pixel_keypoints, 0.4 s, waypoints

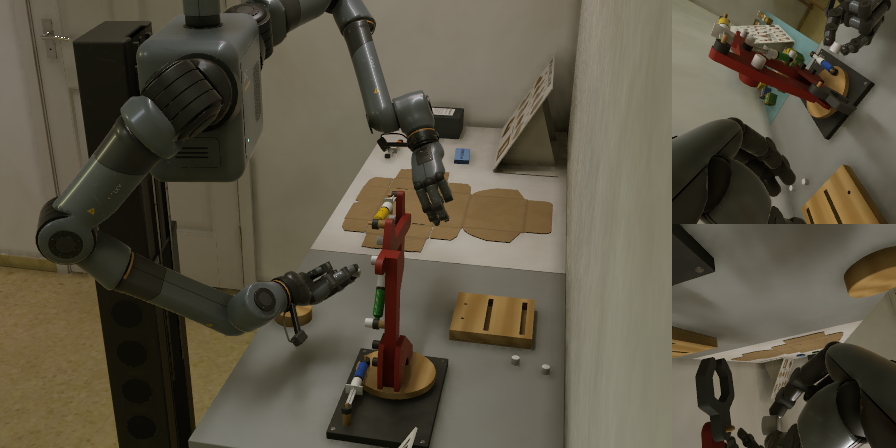R 28 91 1636, 87 -47 15, -5 22 97, 3, tips 17 32 123, 25 59 125, 6 44 66, -13 41 59. L 210 -23 1730, 42 86 27, 17 -37 91, 30, tips 17 -23 123, 26 -70 125, 6 -70 124, -13 -40 66. Base. Camera 907, -1 -91 -41

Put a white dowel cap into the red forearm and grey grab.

R483612508535559510534562506t501505499i500495498m500500500r500500500 L579403500603476498601487502t500501500i500500500m500500500r500500500 B500500500
